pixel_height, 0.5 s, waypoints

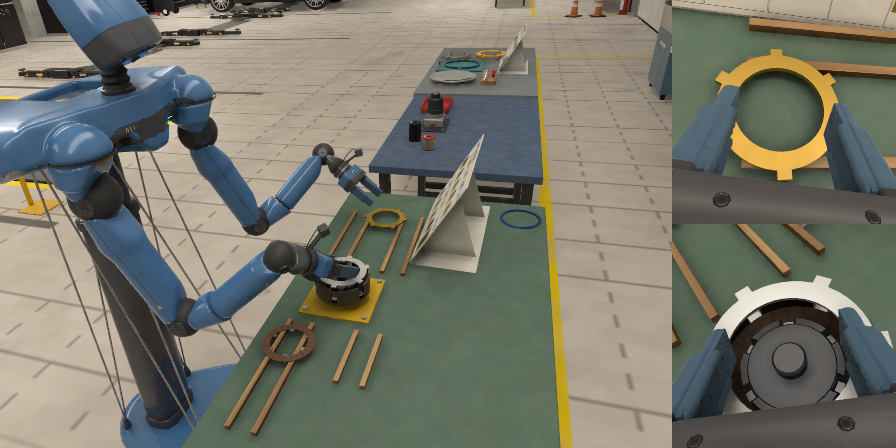R -32 745 1104, 60 54 58, 69 0 -72, 77. L 80 760 1531, 73 59 -35, -43 0 -90, 64. Base. Camera 848, -3 49 87, 100 6 0

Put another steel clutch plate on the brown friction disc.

R340270087500499500502 L373196088 B500500500
